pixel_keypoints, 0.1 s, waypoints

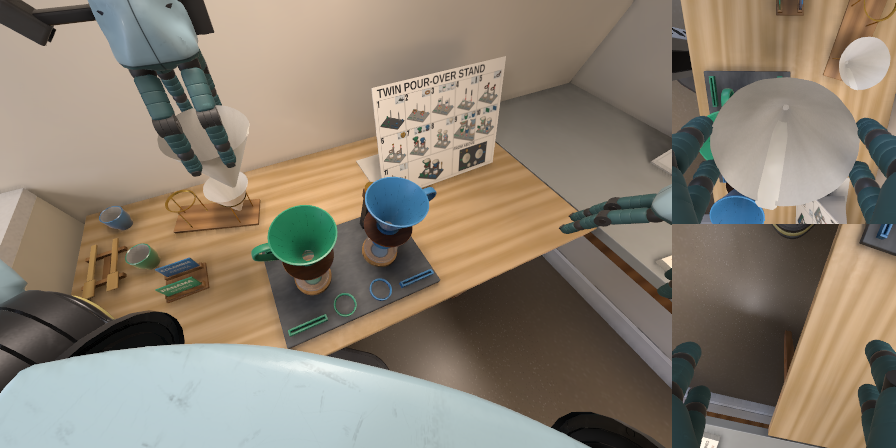R 433 38 355, 0 53 85, -63 -65 41, 112, tips 19 -66 131, 19 66 132, -19 66 132, -19 -66 131. L -161 -117 286, -2 53 84, -38 -78 49, 100, tips 18 59 132, 19 -58 131, -19 -57 132, -19 58 132. Base. Head 12 57. Camera 1341, 0 -54 -84

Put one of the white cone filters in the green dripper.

R877462503833583501737495500i500499500m500499500r500500500 L402246474426377474449465493t500498501i500503501m500503501r500498501 B500500500 E500499
